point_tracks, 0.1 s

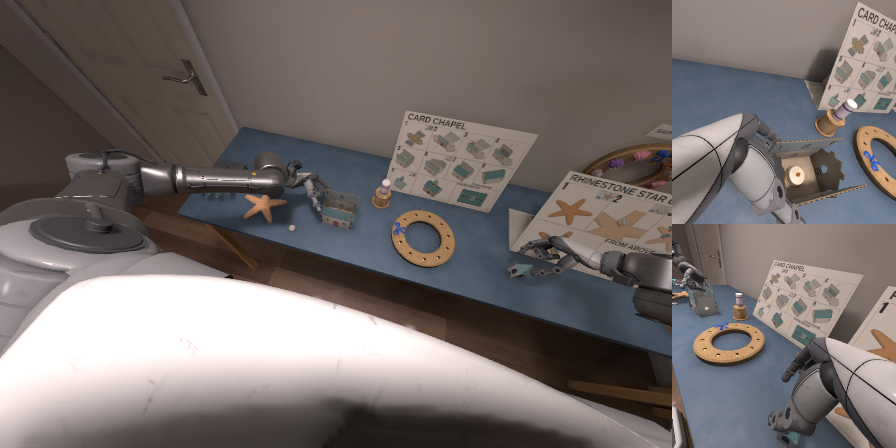R 584 114 677, -42 50 75, -21 -86 46, 29, tips 13 20 134, 16 82 136, 7 48 80, -11 43 71. L -37 -87 810, 61 73 33, -27 57 -77, 73, tips 9 10 133, 17 -112 134, 6 -47 80, -11 -43 71. Base. Head 18 61. Camera 763, 0 -48 -88
0: (577.4, 243.6, 0.586)
1: (533.2, 268.6, 0.666)
2: (523.4, 253.3, 0.688)
3: (0.013, 0.020, 0.134)
4: (0.016, 0.082, 0.136)
5: (0.007, 0.048, 0.080)
6: (-0.011, 0.043, 0.071)
10: (303.2, 172.5, 0.771)
11: (320.8, 205.6, 0.775)
12: (328.6, 192.9, 0.846)
13: (0.009, 0.010, 0.133)
14: (0.017, -0.112, 0.134)
15: (0.006, -0.047, 0.080)
16: (-0.011, -0.043, 0.071)
base: (0.000, 0.000, 0.000)
head: (0.321, 1.065)

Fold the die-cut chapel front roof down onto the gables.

0: (592.4, 250.7, 0.606)
1: (545.0, 272.3, 0.686)
2: (537.0, 256.9, 0.710)
3: (0.013, 0.020, 0.135)
4: (0.016, 0.083, 0.136)
5: (0.007, 0.047, 0.079)
10: (303.2, 172.6, 0.771)
11: (320.7, 205.7, 0.774)
12: (328.7, 193.0, 0.846)
13: (0.009, 0.009, 0.133)
16: (-0.011, -0.043, 0.072)
head: (0.319, 1.064)
